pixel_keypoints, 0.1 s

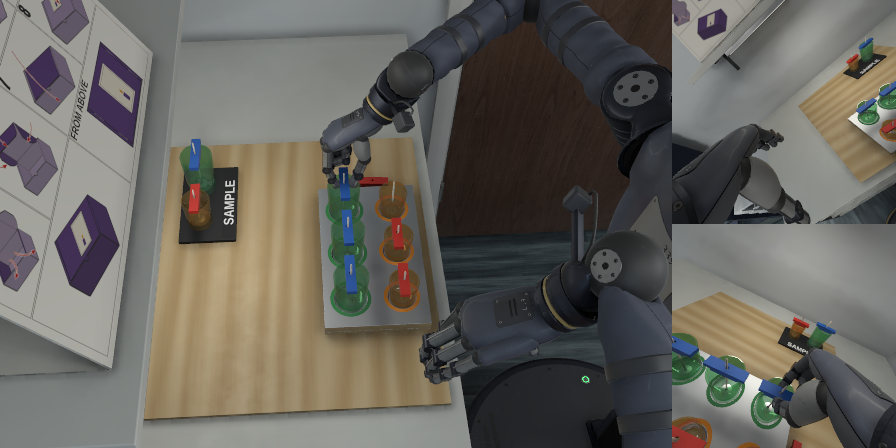R 14 -74 1312, 1 78 63, -100 3 -2, 4, tips 15 33 124, 16 60 125, 7 45 63, -10 43 56, -22 41 51. L 167 144 874, 1 58 81, 100 -1 0, 96, tips 15 12 123, 21 -106 124, 4 -106 125, -13 -107 122, -28 -104 102. Camera 1140, 0 -58 -81

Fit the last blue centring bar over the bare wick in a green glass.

R507345500512435500501434500t500501500i500499500m500499501r500500500l500500500 L660607500
